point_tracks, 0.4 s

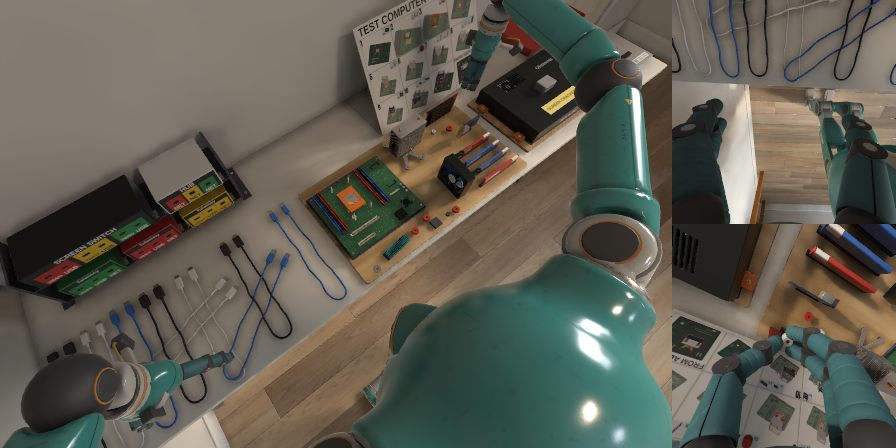R 367 -386 890, 3 47 88, -41 81 -41, 2, tips 0 -9 145, 12 10 147, -12 9 147. L -244 265 529, 5 43 90, 81 -54 21, 126, tips 0 75 145, 12 -74 147, -12 -74 147. Base. Camera 795, -5 -43 -90
0: (486.0, 38.9, 0.784)
1: (470.3, 78.9, 0.894)
2: (468.4, 83.9, 0.885)
3: (0.000, -0.009, 0.145)
4: (0.012, 0.010, 0.147)
5: (-0.012, 0.009, 0.147)
10: (140.7, 388.2, 0.420)
11: (224.2, 357.7, 0.544)
12: (142.1, 416.3, 0.513)
13: (0.000, 0.075, 0.145)
14: (0.012, -0.074, 0.147)
15: (-0.012, -0.074, 0.147)
base: (0.000, 0.000, 0.000)

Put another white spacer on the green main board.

0: (469.9, 47.4, 0.733)
1: (455.4, 89.0, 0.843)
2: (453.4, 94.0, 0.834)
3: (0.000, -0.008, 0.145)
4: (0.012, 0.009, 0.146)
5: (-0.012, 0.008, 0.146)
10: (140.7, 388.2, 0.421)
11: (224.2, 357.7, 0.544)
12: (142.1, 416.3, 0.513)
